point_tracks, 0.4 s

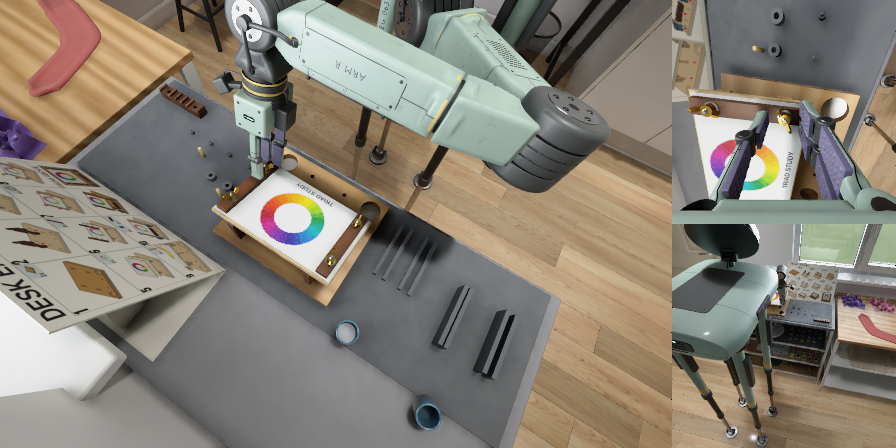R -131 -115 564, -19 56 80, 41 -70 59, 37. Base. Camera 1375, 5 -38 -92
0: (263.9, 103.7, 0.467)
1: (255.4, 170.1, 0.547)
2: (272.2, 152.2, 0.581)
base: (0.000, 0.000, 0.000)

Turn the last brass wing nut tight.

0: (264.8, 103.4, 0.468)
1: (270.3, 171.3, 0.552)
2: (259.1, 150.3, 0.576)
